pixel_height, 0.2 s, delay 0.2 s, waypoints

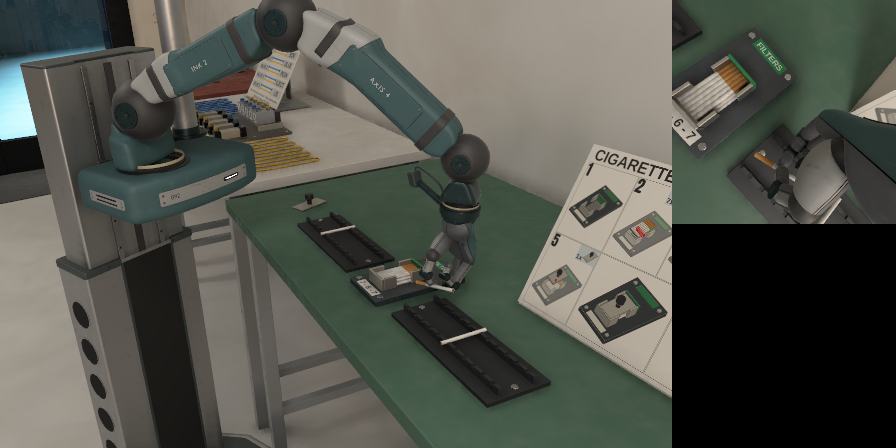R 130 537 978, -58 77 -28, 65 64 42, 0, tips 17 37 106, 19 53 108, 6 43 69. Base. Camera 590, -2 38 92, 100 6 0

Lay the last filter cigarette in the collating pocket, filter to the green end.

R421278054494588487500t500502499i500498499m500500500 B501500500
